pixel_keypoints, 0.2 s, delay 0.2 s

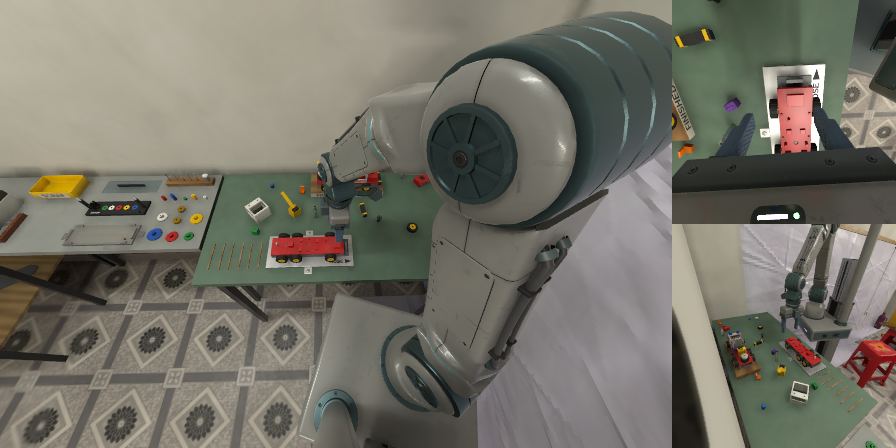R 5 6 659, -1 54 84, 7 84 -54, 71. Base. Camera 675, 1 -54 -84

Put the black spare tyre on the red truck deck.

R545453543535478527540508547 B500500500
